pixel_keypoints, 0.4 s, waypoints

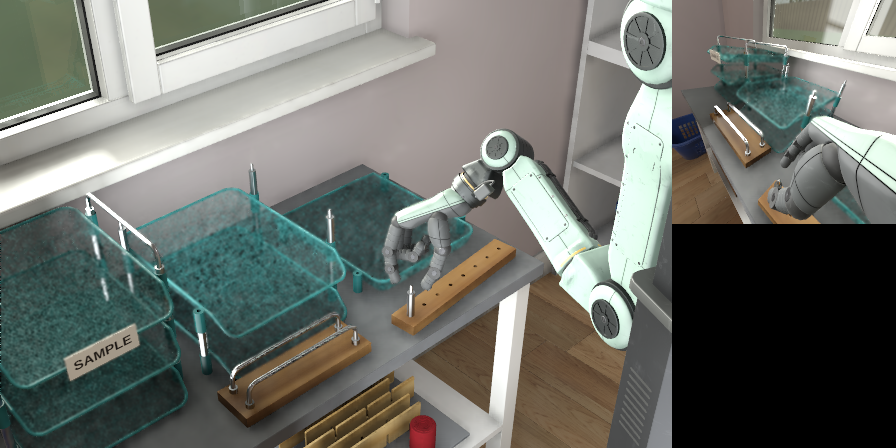R 129 90 1531, -13 98 16, -93 -18 32, 20, tips 20 29 149, 20 84 150, 8 52 90, -14 48 79. Base. Camera 1032, -3 -83 -56

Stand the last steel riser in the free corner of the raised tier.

R584501514582605515565599513t499506500i501492500m500500500r500500500 B500500500
